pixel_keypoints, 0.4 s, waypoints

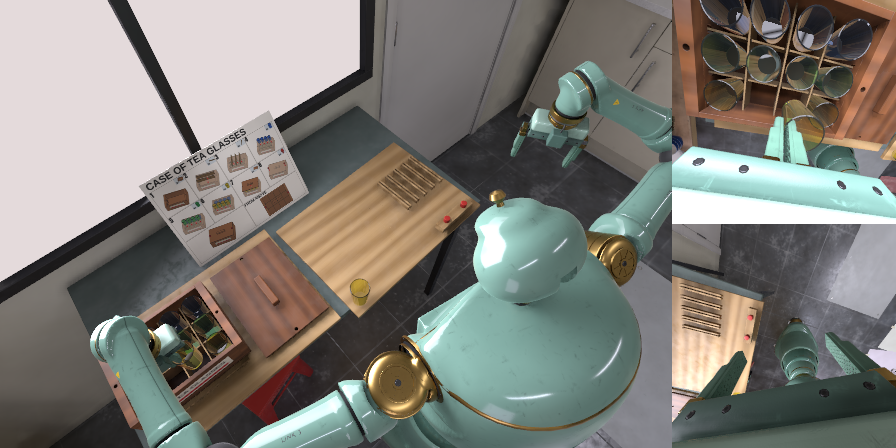R 499 -166 952, 4 52 86, 95 26 -20, 110. L -366 307 880, 10 48 87, 77 -59 24, 4. Base. Camera 1066, -5 -52 -85

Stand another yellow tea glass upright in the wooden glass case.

R724343501674389500730406501 L325696573353707563346714565 B500500500
